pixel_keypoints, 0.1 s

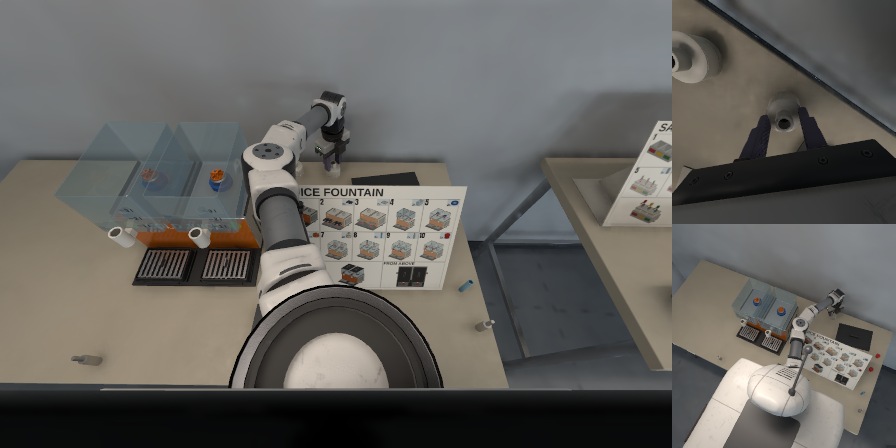R -11 -209 928, 0 53 85, 71 -60 37, 40. Base. Head 0 58. Camera 726, 0 -53 -85

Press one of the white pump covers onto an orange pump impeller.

R495367500494411508498406492 B500500500 E500500
